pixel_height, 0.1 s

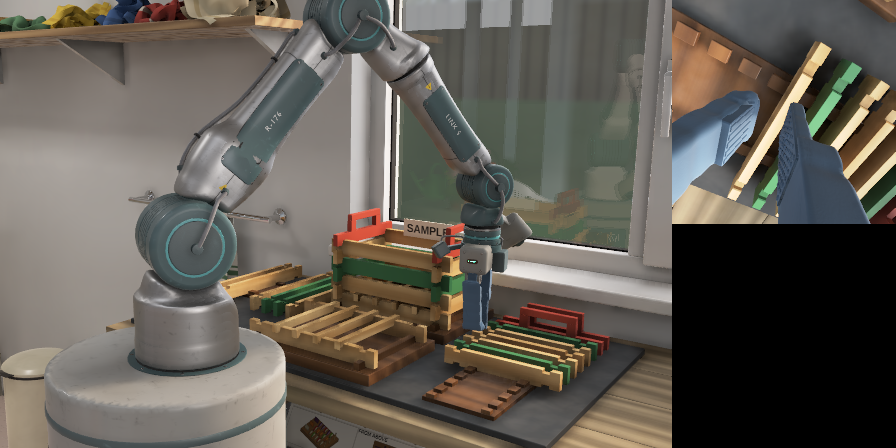R 256 413 1261, 0 100 1, 41 -1 91, 21. Base. Camera 526, 0 18 98, 100 -1 0

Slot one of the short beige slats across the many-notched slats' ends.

R493329101500516499500 B500500500
